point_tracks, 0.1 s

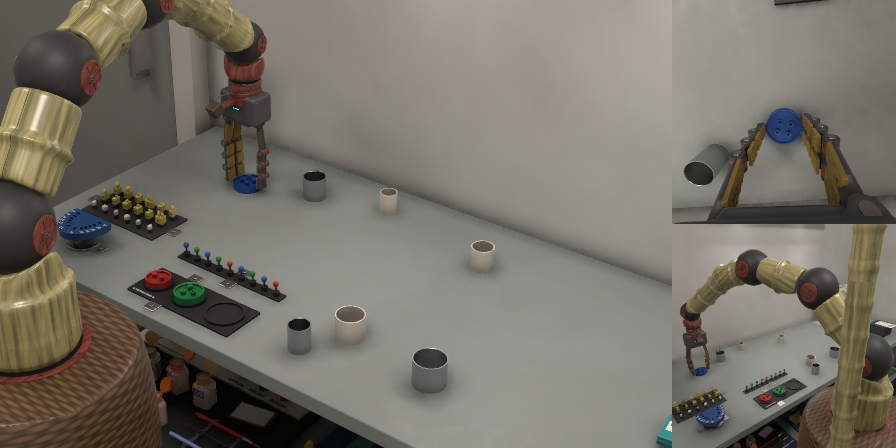R -175 -99 2227, -1 87 49, -77 -32 55, 59. Base. Camera 1063, 0 -86 -50
0: (245.2, 117.9, 2.168)
1: (261.6, 179.0, 2.205)
2: (232.8, 167.3, 2.249)
base: (0.000, 0.000, 0.000)

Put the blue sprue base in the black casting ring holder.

0: (244.7, 117.7, 2.166)
1: (260.3, 178.5, 2.205)
2: (233.3, 167.5, 2.246)
